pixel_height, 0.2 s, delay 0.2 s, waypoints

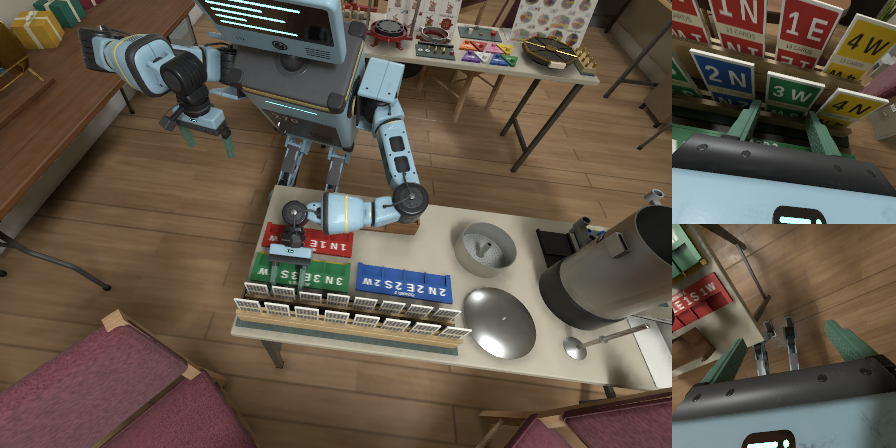R -304 591 637, 0 100 0, -95 0 30, 110. L -84 787 312, -9 50 -86, -99 1 11, 62. Base. Camera 833, 5 83 56, 100 -6 0

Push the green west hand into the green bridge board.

L285290044500501500500 B500500500
